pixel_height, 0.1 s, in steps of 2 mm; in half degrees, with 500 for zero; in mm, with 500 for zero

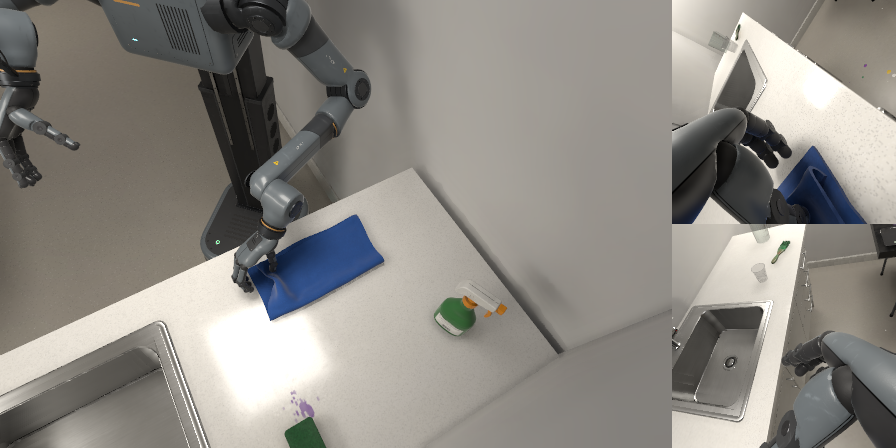R -517 627 465, 57 65 -51, -82 41 -40, 96, tips 17 -13 122, 29 106 124, 6 107 125, -18 107 121. L -163 951 378, 15 94 -31, 87 2 48, 52, tips 17 -12 123, 27 -81 125, 6 -81 124, -16 -81 121. Camera 1890, 2 88 48, 100 -3 0

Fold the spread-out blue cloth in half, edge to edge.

R047161632 L248277470500500500499t500500500i500500500m500500500r500500501
